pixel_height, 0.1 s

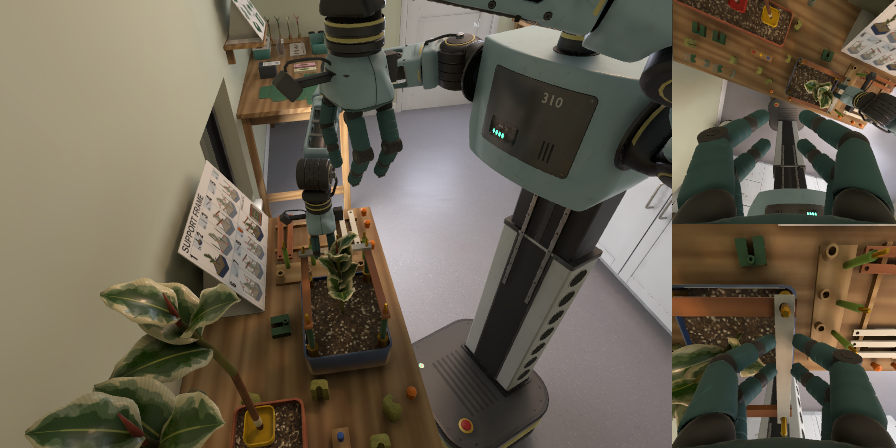R -66 630 641, 1 100 0, -13 0 99, 13, tips 18 -14 131, 19 15 131, -19 14 131, -19 -15 131. L 14 239 398, 0 100 0, -45 0 89, 30, tips 19 23 131, 19 -23 131, -19 -23 131, -19 23 131. Base. Camera 834, -4 65 76, 100 6 0

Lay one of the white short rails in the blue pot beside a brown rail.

R323248205500500501506t500496500i500504500m500504500r500496500 L357161595500500500499t500500499i500500500m500500500r500500500 B500500500
